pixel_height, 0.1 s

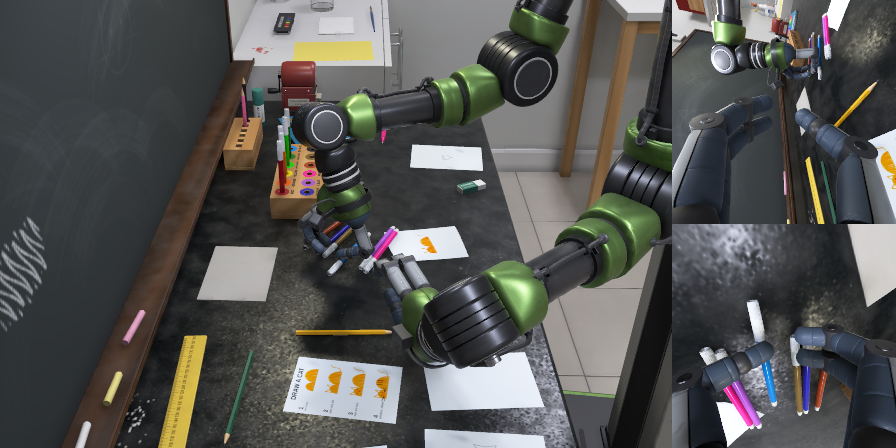R -19 721 1039, -20 97 13, -83 -24 50, 18, tips 0 -18 128, 12 18 130, -12 18 130. L 62 591 781, -33 15 93, 12 99 -12, 22, tips 0 20 146, 12 -19 147, -12 -18 146. Base. Camera 734, -1 54 84, 100 2 0

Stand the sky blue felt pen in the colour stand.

R330252017499500498505t500495503i500500500m500500500 L389283143500500500499t500499500i500500500m500500500 B500500500
